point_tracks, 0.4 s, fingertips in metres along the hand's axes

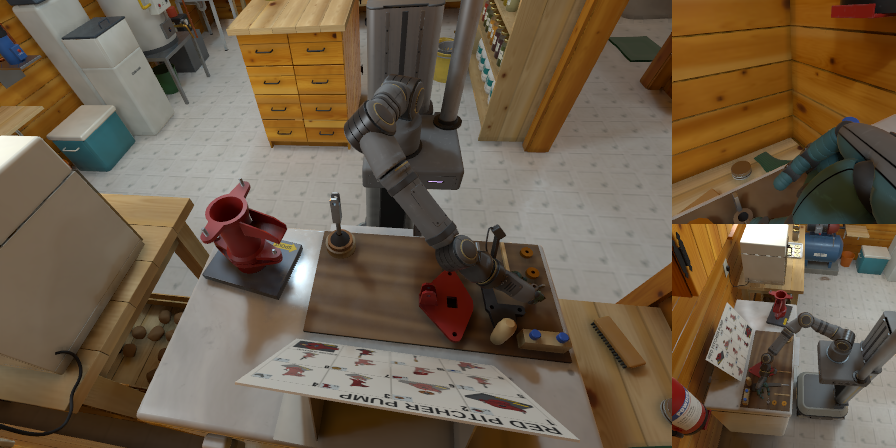R 430 139 705, 69 11 71, 49 65 -58, 16, tips 13 20 105, 13 59 105, 5 37 62. Base. Camera 722, -9 -63 -78
0: (513.4, 287.9, 0.619)
1: (522.7, 279.8, 0.715)
2: (536.3, 292.2, 0.694)
3 thumb: (0.013, 0.020, 0.105)
4 index: (0.013, 0.059, 0.105)
5 middle: (0.005, 0.037, 0.062)
base: (0.000, 0.000, 0.000)

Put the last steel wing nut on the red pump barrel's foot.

0: (517.0, 288.9, 0.648)
1: (525.5, 280.9, 0.743)
2: (538.8, 292.9, 0.722)
